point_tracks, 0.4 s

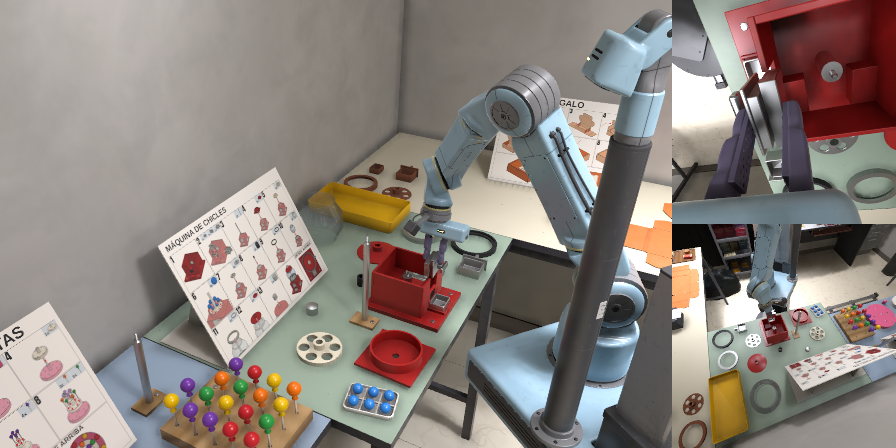R 213 69 1411, -10 94 34, -87 -24 42, 22. Base. Camera 918, 0 -86 -50
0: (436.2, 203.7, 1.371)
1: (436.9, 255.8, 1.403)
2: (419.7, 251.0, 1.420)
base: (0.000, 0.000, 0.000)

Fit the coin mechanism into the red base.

0: (434.7, 207.5, 1.366)
1: (431.9, 257.3, 1.409)
2: (423.7, 255.0, 1.417)
